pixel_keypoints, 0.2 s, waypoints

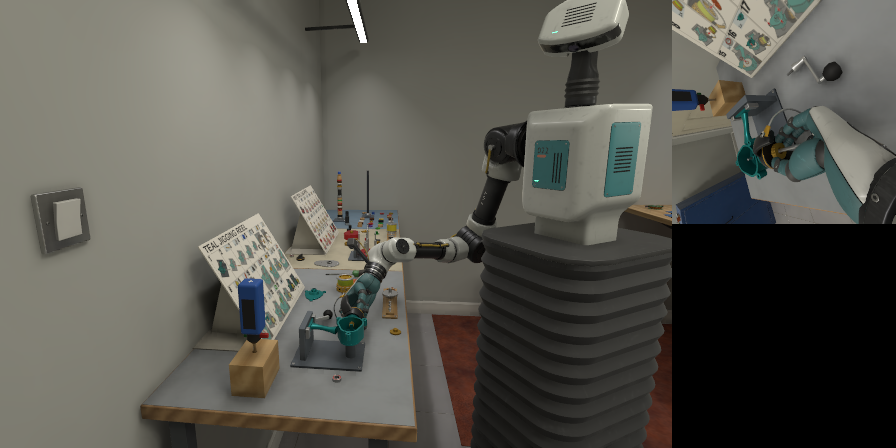R 46 225 982, -6 34 -94, -64 71 30, 20, tips 14 29 125, 24 64 126, 6 65 126, -10 40 66, -22 39 59. Base. Camera 1300, -2 -98 -21

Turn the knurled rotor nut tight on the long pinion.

R519595499521627502513633498t501507498i499496499m500496498r500500499l501500499 B500500500
